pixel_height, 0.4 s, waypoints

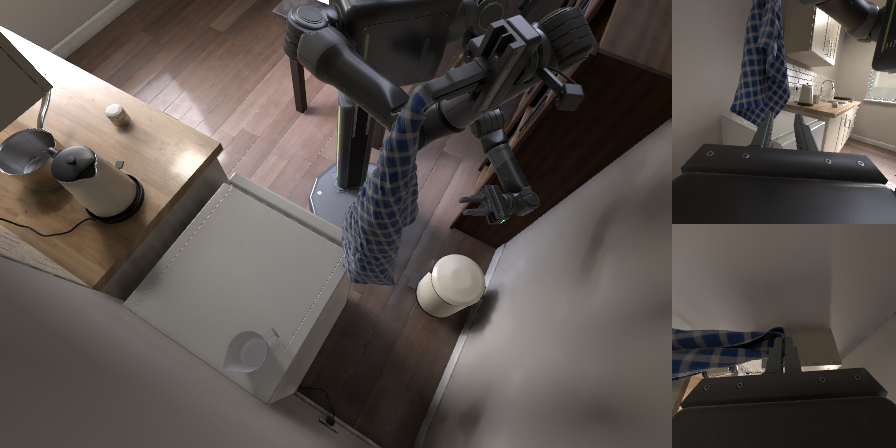R 131 338 333, -89 0 -45, 2 -100 -3, 2. L 395 914 460, -96 -21 -16, -17 0 99, 29. Camera 1103, 1 92 40, 100 -1 0

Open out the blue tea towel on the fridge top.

R454076787498498508498 L465205189447489492500
